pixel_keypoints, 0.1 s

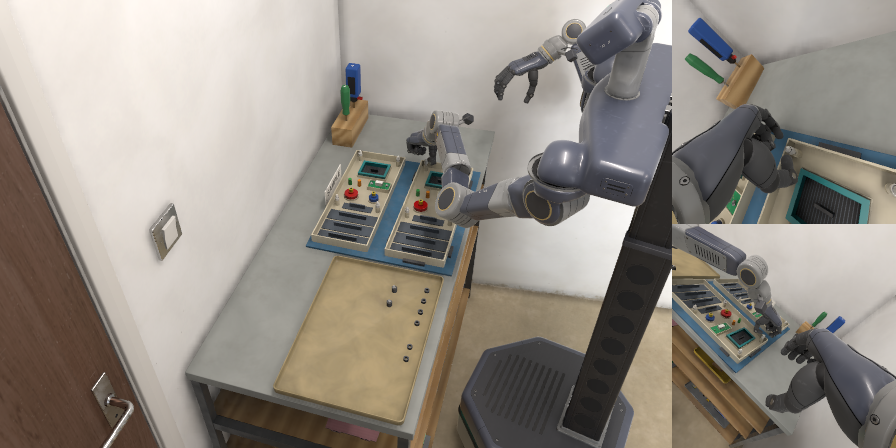R 524 -374 1884, -16 82 55, -99 -12 -11, 66, tips 14 6 125, 21 87 126, 4 87 125, -12 88 122, -28 89 109. L 276 -200 1975, 7 72 69, 43 60 -67, 15, tips 17 -26 106, 17 -68 108, 7 -43 73, -10 -40 64, -21 -39 58. Base. Camera 1228, -5 -75 -66

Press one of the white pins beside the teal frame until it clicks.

R688251500690313500661307500t500500500i500500500m500500500r500501500l501501500 L590343494592399491585388494t500500500i500500500m500500500r500500502l500500500 B500500500
